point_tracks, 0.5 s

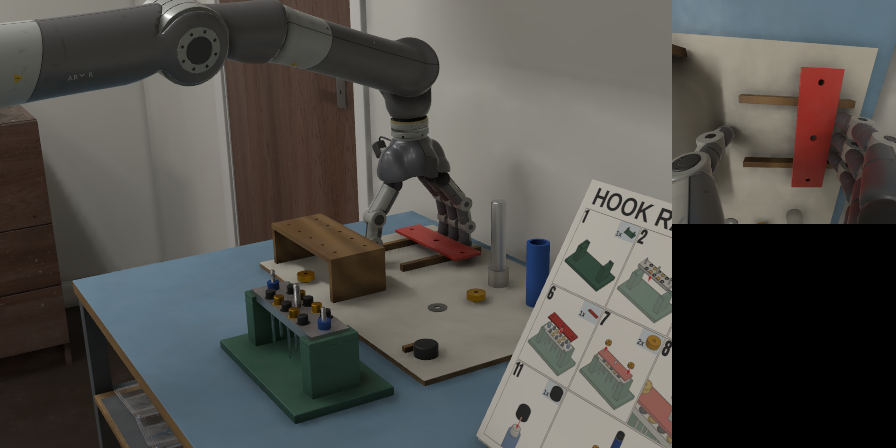R 130 26 1552, 8 94 33, 88 -22 42, 134, tips 0 -81 176, 30 76 178, 0 77 179, -30 76 178. Base. Camera 540, -5 -95 -31
0: (411.0, 168.3, 1.513)
1: (374.2, 249.7, 1.519)
2: (453.7, 228.4, 1.584)
3: (0.000, -0.081, 0.176)
4: (0.030, 0.076, 0.178)
5: (0.000, 0.077, 0.179)
6: (-0.030, 0.076, 0.178)
base: (0.000, 0.000, 0.000)

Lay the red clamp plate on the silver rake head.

0: (410.1, 169.2, 1.512)
1: (376.3, 249.8, 1.521)
2: (450.1, 230.0, 1.581)
3: (0.000, -0.075, 0.176)
4: (0.030, 0.067, 0.178)
5: (0.000, 0.072, 0.179)
6: (-0.030, 0.069, 0.178)
